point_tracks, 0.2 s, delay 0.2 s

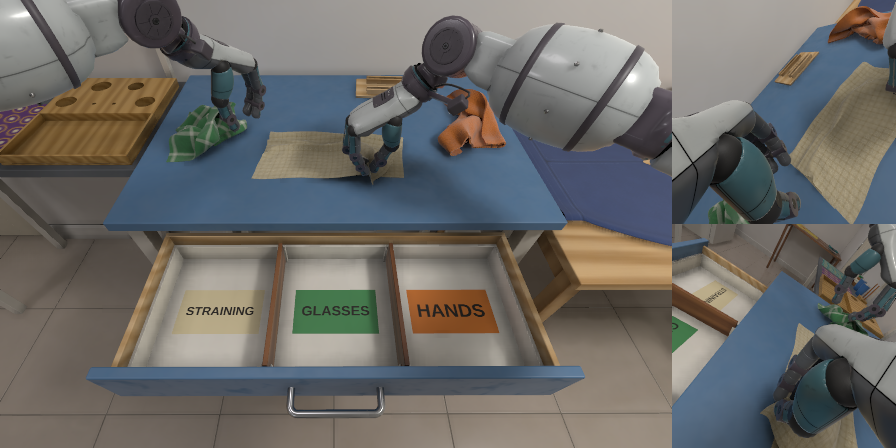R 69 -120 674, 0 64 77, -100 -5 4, 0, tips 21 50 151, 29 67 153, 6 66 152. L -189 -222 670, 0 64 77, -50 66 -56, 36, tips 21 -29 153, 30 -86 154, 6 -86 154. Base. Head 0 50. Camera 599, 0 -64 -77
0: (373.7, 112.0, 0.582)
1: (373.3, 164.7, 0.674)
2: (363.6, 164.4, 0.675)
3: (0.021, 0.050, 0.151)
4: (0.029, 0.067, 0.153)
5: (0.006, 0.066, 0.152)
10: (227.5, 53.2, 0.578)
11: (233.0, 121.1, 0.655)
12: (251.1, 107.8, 0.686)
13: (0.021, -0.029, 0.153)
14: (0.030, -0.086, 0.154)
15: (0.006, -0.086, 0.154)
base: (0.000, 0.000, 0.000)
head: (-0.001, 0.874)

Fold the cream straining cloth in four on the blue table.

0: (374.4, 104.1, 0.571)
1: (374.0, 159.0, 0.662)
2: (364.1, 158.6, 0.663)
3: (0.023, 0.061, 0.147)
4: (0.029, 0.059, 0.150)
5: (0.006, 0.064, 0.151)
10: (227.7, 53.2, 0.579)
11: (233.1, 121.1, 0.655)
12: (251.3, 107.8, 0.686)
15: (0.006, -0.087, 0.155)
head: (-0.001, 0.873)
